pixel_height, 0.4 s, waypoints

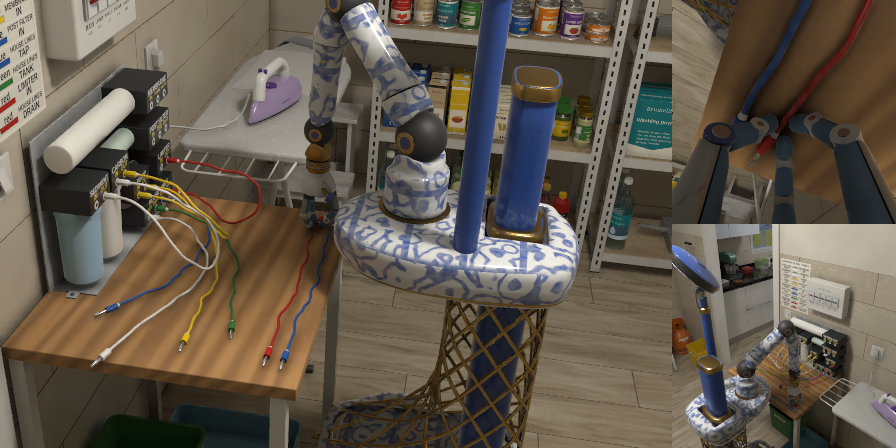R -2 1061 1938, 0 100 1, -99 0 17, 15, tips 0 -16 146, 13 8 146, -14 8 146. Base. Camera 1075, 2 48 88, 100 -4 0

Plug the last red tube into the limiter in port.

R315223012500500500488t500521489i477486484m524486484 B500500500
